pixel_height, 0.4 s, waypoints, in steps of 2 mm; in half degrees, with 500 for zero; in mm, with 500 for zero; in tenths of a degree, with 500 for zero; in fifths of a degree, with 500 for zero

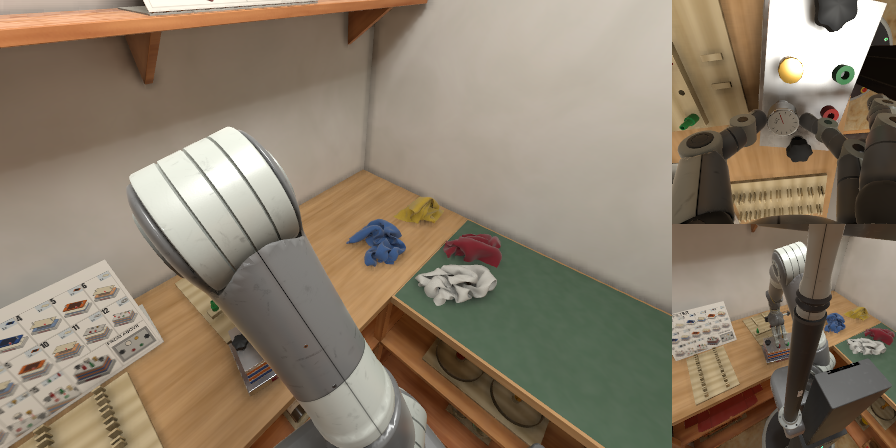R -216 692 418, 3 100 -4, 63 -5 -77, 39, tips 0 -33 176, 30 103 173, 0 29 178, -30 106 170. Base. Head -35 41. Camera 1718, 0 66 75, 100 0 0

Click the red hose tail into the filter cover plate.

R255314513500500500508t500497500i500517488m500505500r500517488 B500500500
